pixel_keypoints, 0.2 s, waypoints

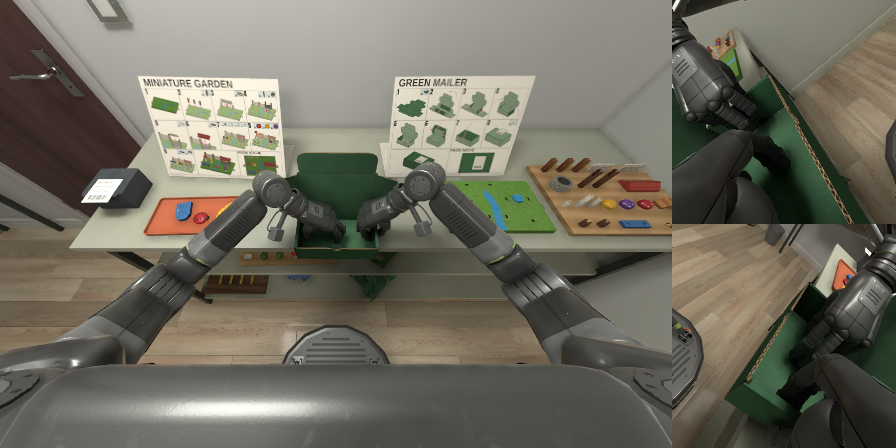R 104 32 636, 10 54 84, -99 5 9, 5, tips 15 34 124, 23 54 124, 6 54 125, -10 43 56, -22 42 51. L -37 41 647, 0 54 84, -100 -1 1, 62, tips 15 -8 125, 24 -85 126, 6 -85 125, -10 -41 66, -21 -39 60. Base. Head 0 55. Camera 1381, 0 -55 -84

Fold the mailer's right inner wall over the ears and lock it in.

R538479503539516502533516501t501511496i499495499m500494497r500499500l501500501 L483487515469522510501523512t501502499i500499500m500501502r500500499l500500500
